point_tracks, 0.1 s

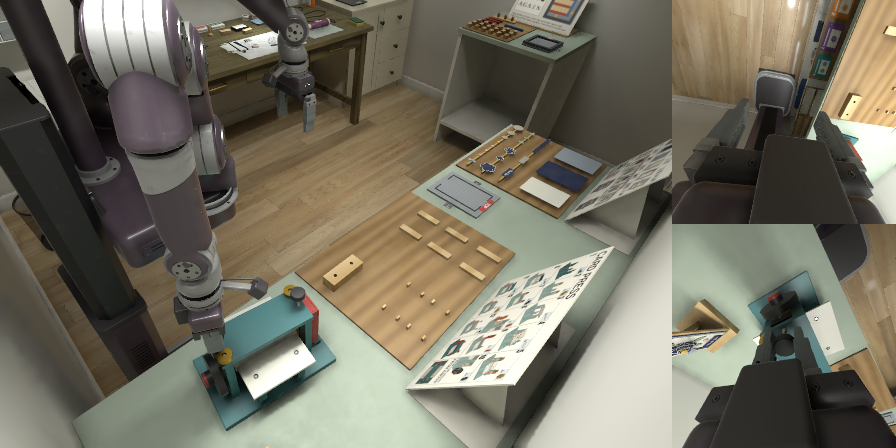R -216 201 724, -6 72 69, -30 -67 68, 28. L -105 -272 1048, -5 72 69, 70 52 -49, 94. Base. Camera 1679, 5 -72 -69
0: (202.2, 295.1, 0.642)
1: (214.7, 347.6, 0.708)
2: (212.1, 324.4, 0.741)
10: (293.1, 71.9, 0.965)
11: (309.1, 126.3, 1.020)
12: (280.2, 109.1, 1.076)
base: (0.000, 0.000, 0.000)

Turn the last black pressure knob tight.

0: (204.4, 296.1, 0.639)
1: (213.9, 342.3, 0.713)
2: (218.2, 332.4, 0.728)
10: (293.9, 72.2, 0.966)
11: (309.6, 126.6, 1.021)
12: (280.8, 109.3, 1.077)
